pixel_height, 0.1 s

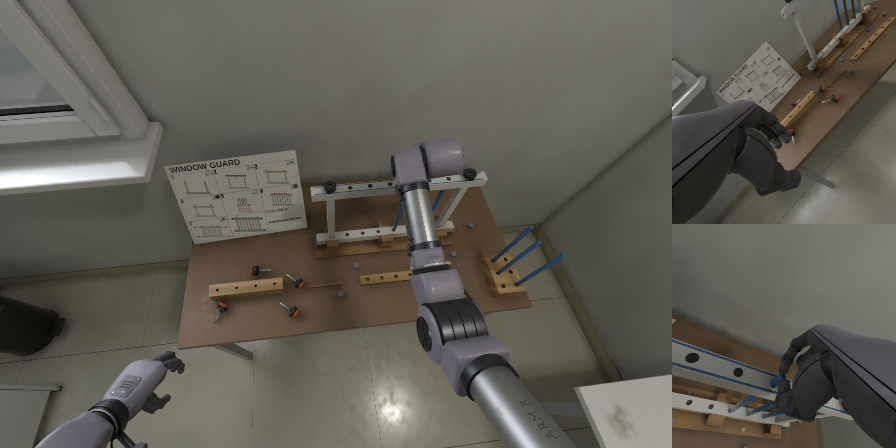R 205 627 509, 0 100 2, 15 -2 99, 0, tips 15 35 108, 22 56 110, 5 45 63, -12 43 56, -28 41 50. L -357 727 23, 0 100 0, -15 0 -99, 41, tips 15 -19 124, 23 -74 125, 5 -75 126, -11 -40 66, -27 -38 59. Base. Head -6 60. Camera 990, 0 87 50, 100 0 0

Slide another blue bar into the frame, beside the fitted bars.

R411177358500500500500t504515491i499485489m500500500r500500500l500500500 L170382263500500500499t500500500i500500500m500499500r500500499l500500500 B500500500
